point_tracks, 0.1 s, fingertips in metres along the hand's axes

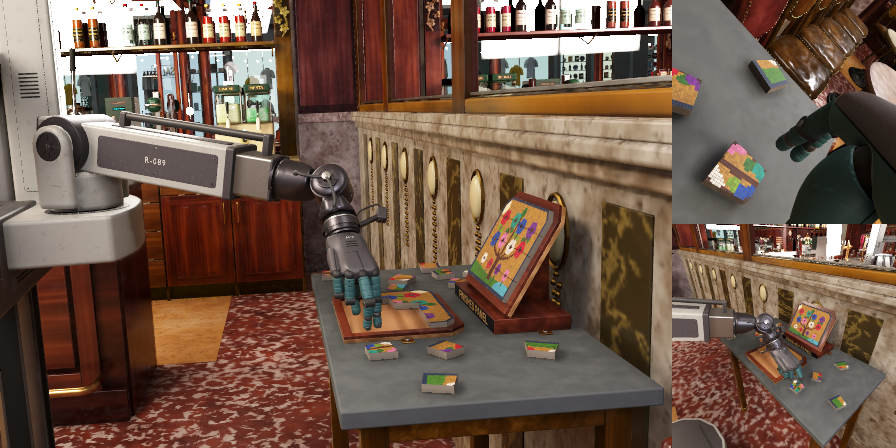R 46 149 1181, 4 99 16, 28 15 -95, 69, tips 15 5 122, 24 89 123, 7 89 123, -8 32 78, -18 32 70. Base. Camera 410, -4 -99 -16
0: (360.5, 241.9, 1.162)
1: (354.9, 306.1, 1.224)
2: (371.8, 320.4, 1.139)
3 thumb: (0.015, 0.005, 0.122)
4 index: (0.024, 0.089, 0.123)
5 middle: (0.007, 0.089, 0.123)
6 ring: (-0.008, 0.032, 0.078)
7 little: (-0.018, 0.032, 0.070)
base: (0.000, 0.000, 0.000)

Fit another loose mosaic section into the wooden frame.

0: (361.5, 243.1, 1.161)
1: (355.9, 307.4, 1.222)
2: (372.5, 321.5, 1.139)
3 thumb: (0.015, 0.007, 0.122)
5 middle: (0.007, 0.087, 0.123)
6 ring: (-0.008, 0.032, 0.077)
7 little: (-0.018, 0.032, 0.071)
